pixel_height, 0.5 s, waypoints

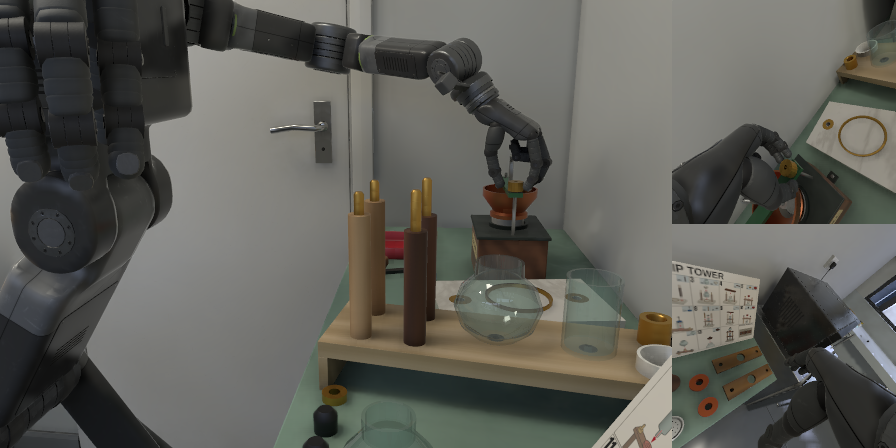R -111 28 278, 0 100 0, 36 0 -93, 96, tips 15 -12 123, 21 106 124, 4 106 125, -13 107 122, -28 104 102. L 293 191 944, 5 100 2, -87 3 49, 31, tips 15 -24 124, 24 -70 126, 7 -70 125, -10 -40 66, -21 -39 60. Base. Camera 377, -1 26 96, 100 3 0

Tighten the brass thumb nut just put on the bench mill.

L515180186500380499501t500500500i500500500m500499501l499500500 B500500500
